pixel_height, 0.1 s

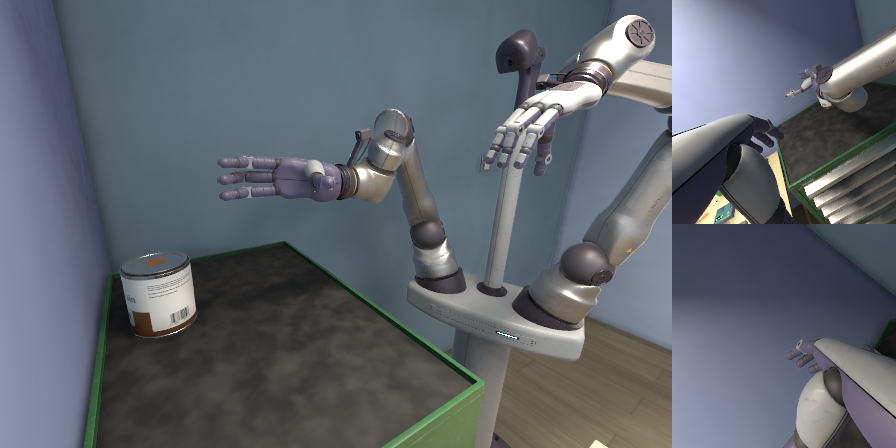R -87 64 435, -22 -4 -97, -97 -5 22, 106, tips 16 -27 127, 30 130 128, 5 131 128, -19 131 124. L 311 54 529, -21 98 1, 83 18 53, 106, tips 17 20 132, 29 -123 132, 5 -124 133, -18 -124 129. Camera 343, 0 29 96, 100 -1 0

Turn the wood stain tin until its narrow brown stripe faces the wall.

R254195249500519494500t500500500i500500500m500500500r500500500 L519165289t500500500i500500501m500500500r500500500
